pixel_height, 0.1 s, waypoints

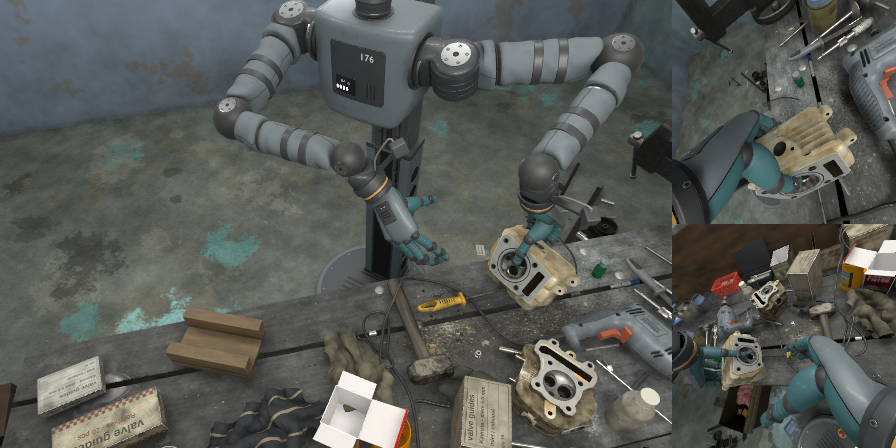R 166 673 565, 78 56 27, 6 37 -93, 96, tips 15 -12 123, 21 106 124, 4 106 125, -13 107 122, -28 104 102. L 360 750 553, -24 94 -25, -79 -34 -50, 70, tips 15 -6 124, 21 -99 126, 5 -82 125, -12 -89 122, -28 -99 105. Camera 823, -3 76 65, 100 4 0

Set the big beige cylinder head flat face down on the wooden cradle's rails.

R436227150500500501500 L529253073500502500486t502462495i499519503m500509498r500500500l500503502
